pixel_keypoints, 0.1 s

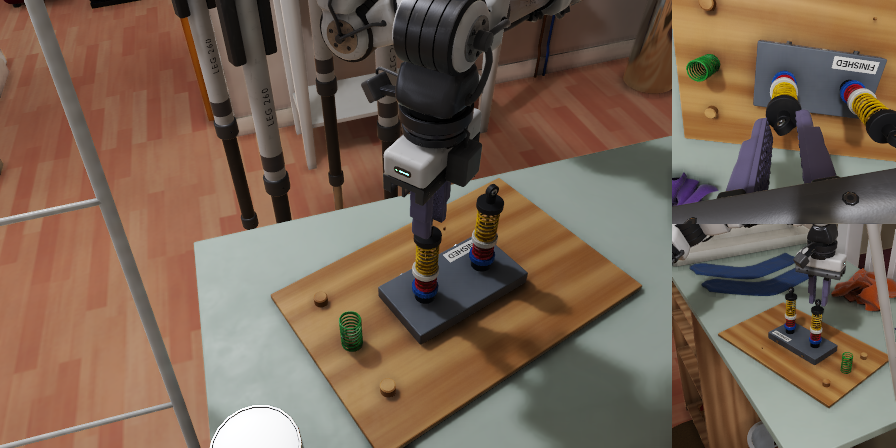R 105 -6 635, 7 71 70, 61 -59 53, 21. Base. Camera 624, -8 -70 -71

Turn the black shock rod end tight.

R598359499591509495593471505 B500500500
